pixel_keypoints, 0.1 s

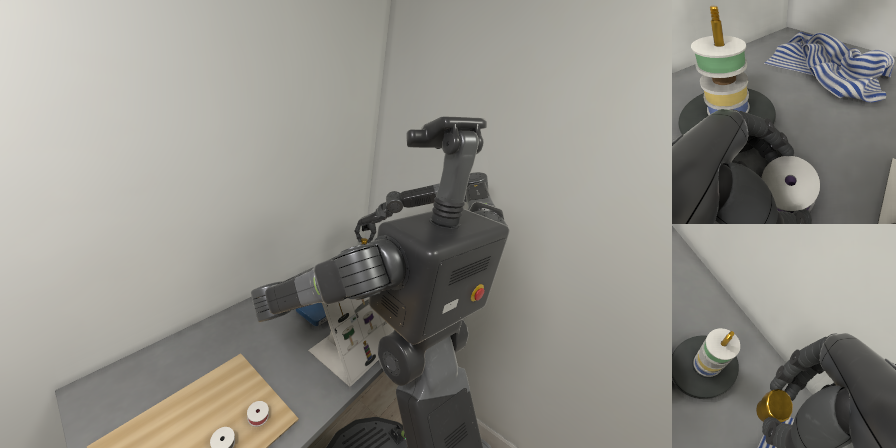R 128 69 1342, -6 91 41, -90 -22 36, 23, tips 15 27 124, 24 66 126, 6 65 126, -11 43 56, -22 42 51. L 56 309 1288, 60 68 42, 11 45 -88, 49, tips 15 -13 124, 24 -79 125, 6 -76 125, -10 -42 56, -22 -42 51. Base. Camera 828, 6 -91 -41

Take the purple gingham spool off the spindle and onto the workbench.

R530485500530522502525520498t501515496i498491498m500493497r500500500l500500500 L495581499513615495511596504t500502500i500499500m500499500r500500500l500500500 B500500500
